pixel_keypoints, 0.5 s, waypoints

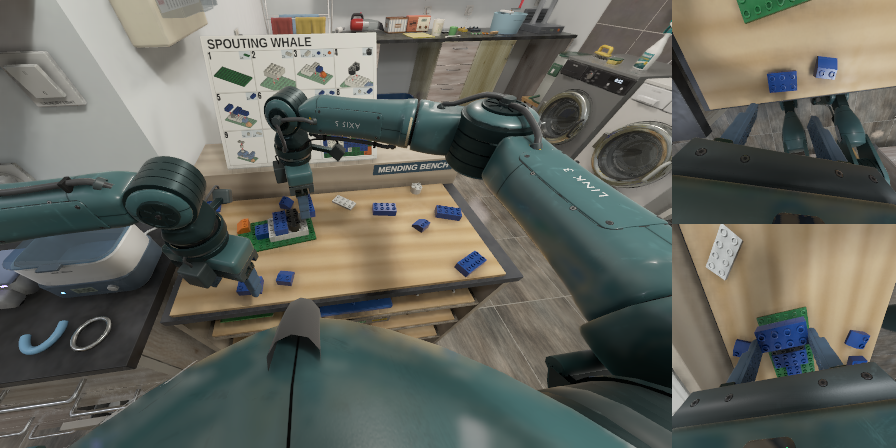R -80 -49 528, 0 67 75, 27 72 -64, 62. L -178 106 396, 0 67 75, 97 17 -16, 70. Base. Head -7 48. Camera 461, 0 -67 -74

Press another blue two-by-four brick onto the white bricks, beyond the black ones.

R459411527463459516468490530 L366537480421600495372593475 B500500500 E500500
